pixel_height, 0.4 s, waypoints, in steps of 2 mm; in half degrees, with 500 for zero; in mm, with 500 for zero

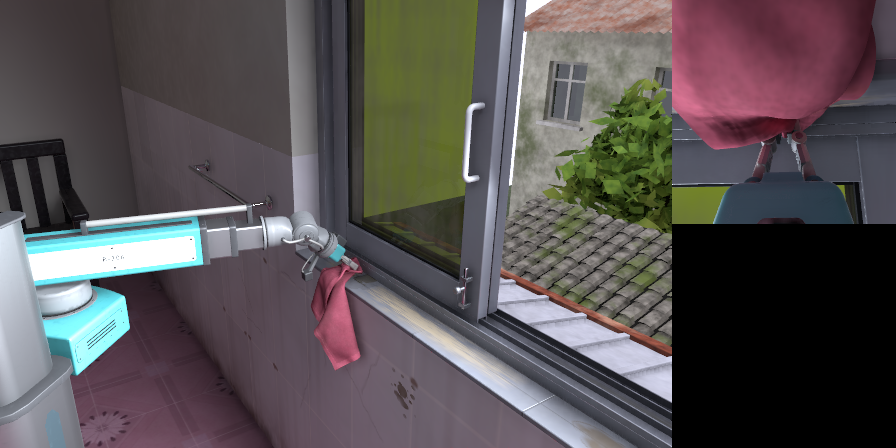R 35 616 1366, 63 69 37, -51 1 86, 4. Camera 1555, 0 34 94, 100 1 0

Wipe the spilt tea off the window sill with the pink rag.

R369273468500499501496
